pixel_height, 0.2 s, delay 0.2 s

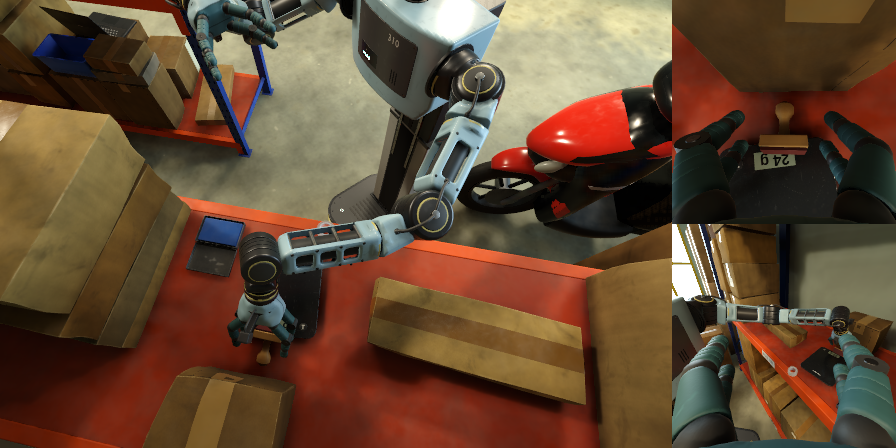R -178 428 541, 65 17 -74, -75 -1 -66, 112, tips 19 -66 131, 19 66 131, -19 66 131, -19 -66 131. L -152 699 43, -11 85 -52, -98 0 20, 82, tips 19 50 131, 19 -49 131, -19 -49 131, -19 49 131. Camera 771, 0 92 39, 100 0 0

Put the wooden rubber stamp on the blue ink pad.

R242050343500500500500 L265340051500501500501t500500500i500499500m500499500r500501500
